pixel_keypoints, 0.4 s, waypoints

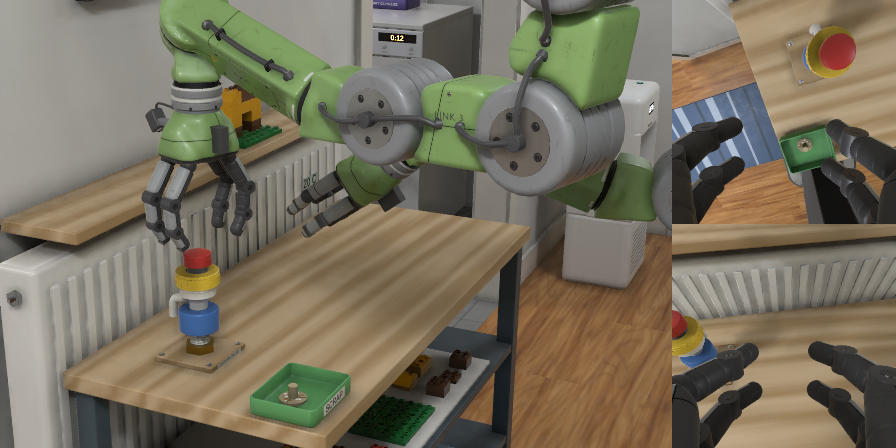R -29 -15 1540, -67 45 59, 53 -27 80, 39, tips 18 -28 147, 18 28 147, -18 27 147, -18 -27 147. L -164 6 1360, -1 95 32, 70 -22 68, 67, tips 19 41 146, 18 -41 146, -18 -42 146, -18 41 147. Base. Camera 654, 0 -95 -32

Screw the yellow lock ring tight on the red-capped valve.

done
